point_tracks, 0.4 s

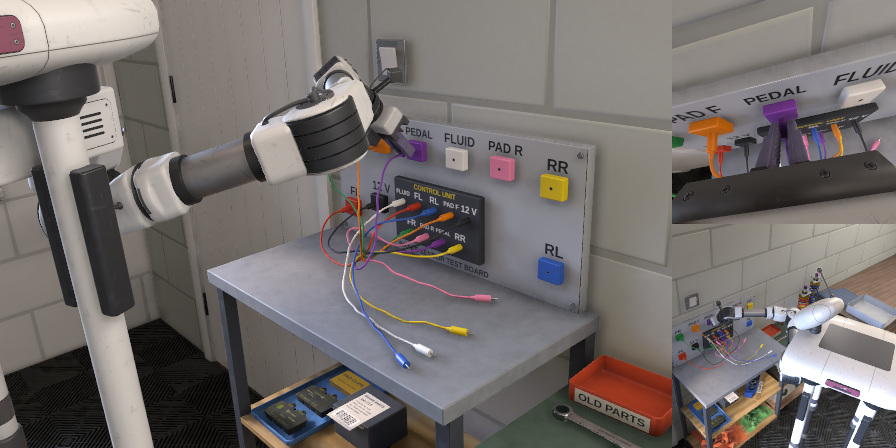R 136 -148 1339, 60 48 63, 61 23 -76, 11. Camera 572, -7 -94 -34
0: (368.9, 112.7, 1.263)
1: (398.3, 147.1, 1.351)
2: (409.1, 149.4, 1.327)

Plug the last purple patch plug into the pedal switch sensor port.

0: (374.3, 112.5, 1.270)
1: (405.4, 146.2, 1.355)
2: (412.5, 147.7, 1.340)
